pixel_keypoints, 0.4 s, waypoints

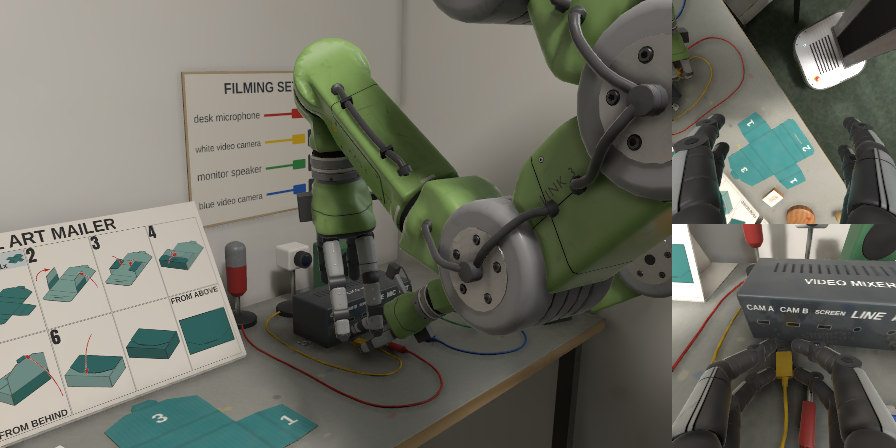R 57 204 1164, -63 44 63, 62 -19 76, 16, tips 19 -15 147, 18 16 147, -18 18 147, -18 -18 146. L 15 87 754, 8 94 33, 14 32 -94, 126, tips 18 74 147, 18 -74 147, -18 -74 147, -18 74 147. Base. Camera 507, 0 -97 -24

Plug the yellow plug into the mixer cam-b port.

R575631499526668504533662494t500508500i500492500m500499500r500499500 L504465500 B500500500
